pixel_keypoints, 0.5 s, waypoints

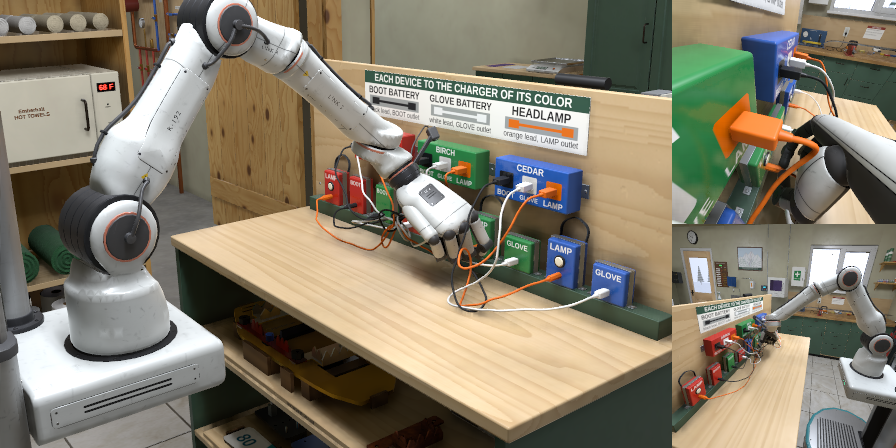R 257 65 1547, 35 75 55, 54 32 -78, 0, tips 24 54 155, 30 77 156, 9 63 93, -14 59 83, -31 58 75. Base. Camera 570, -2 -95 -30

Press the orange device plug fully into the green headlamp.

R612477501625543502633549499t502512493i498488493m500500503r500500502l501499502 B501500500
